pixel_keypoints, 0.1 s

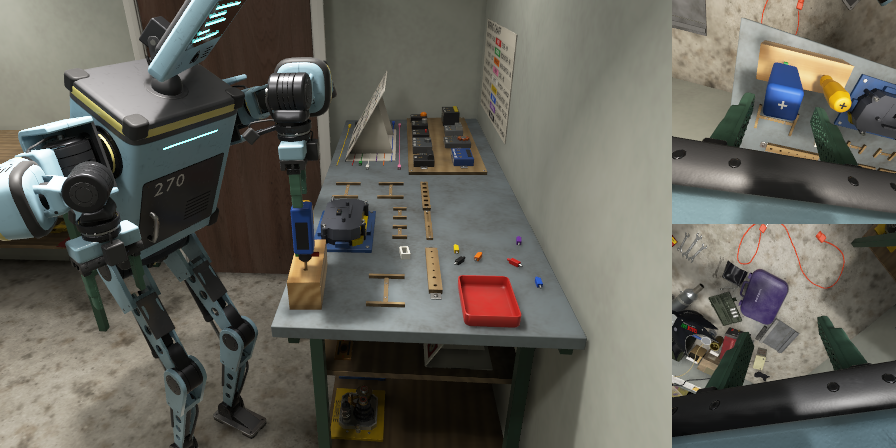R -398 125 925, 5 89 44, 69 -35 63, 70. L -74 -60 1030, 5 89 44, 6 -45 89, 62. Base. Camera 650, -4 -89 -44

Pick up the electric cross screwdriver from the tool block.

R267514500 L459380504465452504460476504 B500500500
